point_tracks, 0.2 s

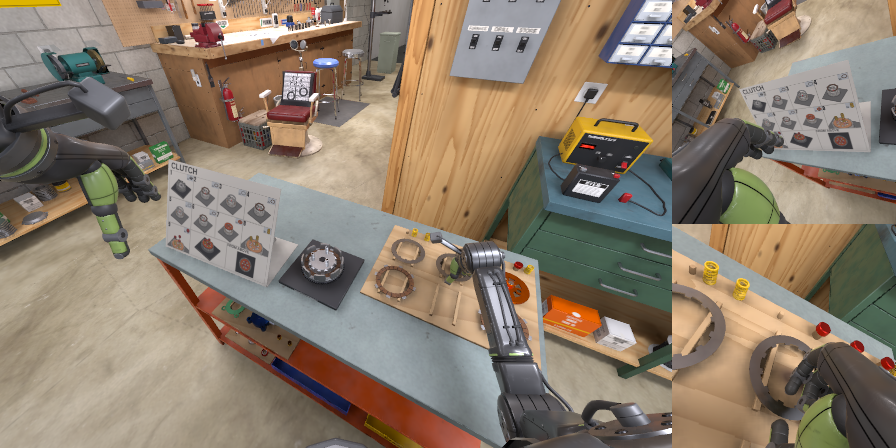R 342 155 759, -13 72 68, 59 -49 64, 15, tips 17 26 107, 17 68 108, 6 43 74, -10 40 66, -22 39 60. L -277 -8 351, 0 74 67, 22 65 -72, 96, tips 15 12 123, 21 -106 124, 4 -106 125, -13 -107 122, -28 -104 102. Base. Camera 657, 0 -74 -67
0: (468.4, 248.4, 0.678)
1: (447.1, 278.2, 0.748)
2: (450.6, 271.0, 0.770)
3: (0.017, 0.026, 0.107)
4: (0.017, 0.068, 0.108)
5: (0.006, 0.043, 0.074)
6: (-0.010, 0.040, 0.066)
7: (-0.022, 0.039, 0.060)
10: (75.8, 132.5, 0.271)
11: (119.2, 247.3, 0.309)
12: (148.6, 193.4, 0.393)
13: (0.015, 0.012, 0.123)
14: (0.021, -0.106, 0.124)
15: (0.004, -0.106, 0.125)
16: (-0.013, -0.107, 0.122)
17: (-0.028, -0.104, 0.102)
base: (0.000, 0.000, 0.000)

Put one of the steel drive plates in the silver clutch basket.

0: (467.9, 249.2, 0.682)
1: (446.7, 278.7, 0.753)
2: (450.2, 271.6, 0.775)
4: (0.017, 0.069, 0.108)
7: (-0.021, 0.039, 0.060)
10: (75.7, 132.6, 0.271)
11: (119.2, 247.3, 0.310)
12: (148.6, 193.4, 0.393)
